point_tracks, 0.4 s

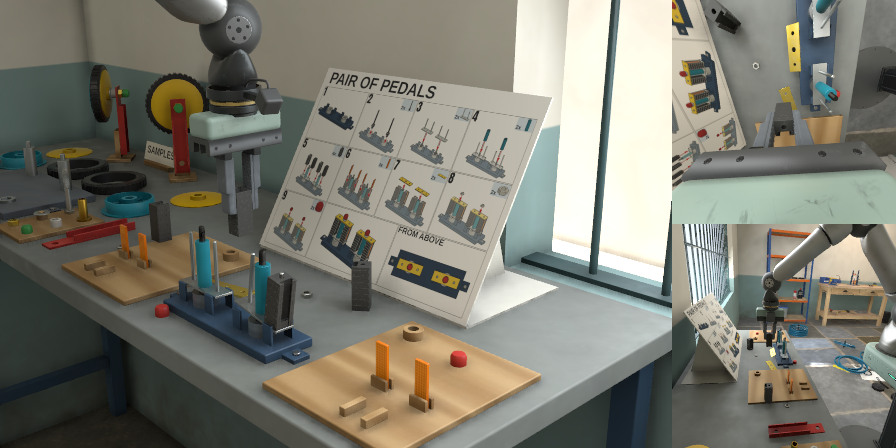R -126 -29 1111, 2 95 31, -76 21 -61, 24. Camera 1196, -1 -95 -30
0: (234.2, 109.9, 1.074)
1: (252.8, 197.5, 1.125)
2: (225.0, 204.1, 1.098)

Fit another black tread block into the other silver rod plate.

0: (186.5, 89.4, 1.031)
1: (199.4, 183.5, 1.073)
2: (185.8, 186.3, 1.060)
